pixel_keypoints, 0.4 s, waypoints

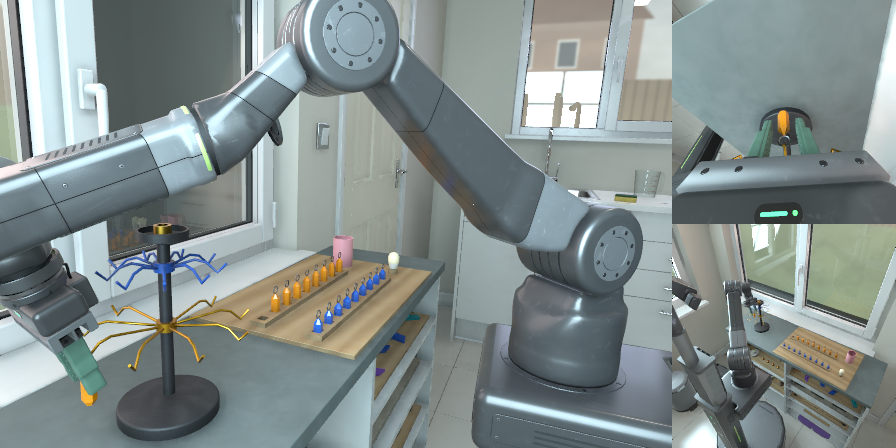R -289 174 537, 18 88 45, -77 -15 62, 32. Base. Camera 381, 3 -98 -19

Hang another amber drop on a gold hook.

R186571473247715475229692476 B500500500
